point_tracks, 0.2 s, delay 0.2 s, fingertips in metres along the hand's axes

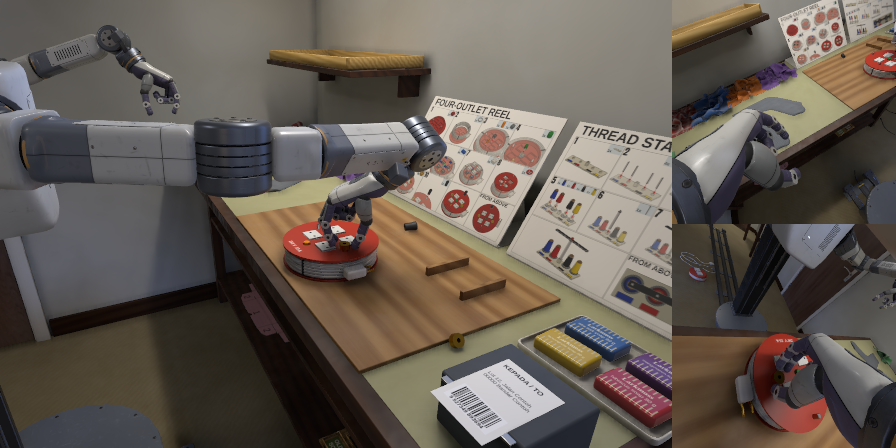R 16 30 829, -9 91 41, -97 -18 19, 26, tips 14 26 125, 24 67 125, 7 67 125, -10 40 66, -21 39 59. L -481 -317 1238, 10 99 3, -95 11 -30, 27, tips 15 -14 124, 21 -77 125, 6 -34 76, -9 -32 67, -20 -34 61. Base. Camera 1225, 0 -92 -39
0: (350.3, 177.8, 0.779)
1: (355.4, 241.3, 0.825)
2: (331.5, 236.6, 0.833)
3 thumb: (0.014, 0.026, 0.125)
4 index: (0.024, 0.067, 0.125)
5 middle: (0.007, 0.067, 0.125)
6 ring: (-0.010, 0.040, 0.066)
7 little: (-0.021, 0.039, 0.059)
10: (157.0, 65.8, 1.234)
11: (152.9, 109.4, 1.231)
12: (170.9, 108.9, 1.245)
13 thumb: (0.015, -0.014, 0.124)
14 index: (0.021, -0.077, 0.125)
15 middle: (0.006, -0.034, 0.076)
16 ring: (-0.009, -0.032, 0.067)
17 little: (-0.020, -0.034, 0.061)
base: (0.000, 0.000, 0.000)

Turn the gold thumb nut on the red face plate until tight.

0: (351.4, 178.6, 0.783)
1: (355.4, 241.1, 0.831)
2: (330.9, 239.0, 0.828)
3 thumb: (0.015, 0.026, 0.125)
4 index: (0.024, 0.068, 0.125)
10: (156.9, 65.7, 1.234)
11: (152.8, 109.4, 1.231)
12: (170.8, 108.9, 1.245)
15 middle: (0.006, -0.034, 0.077)
17 little: (-0.019, -0.034, 0.062)
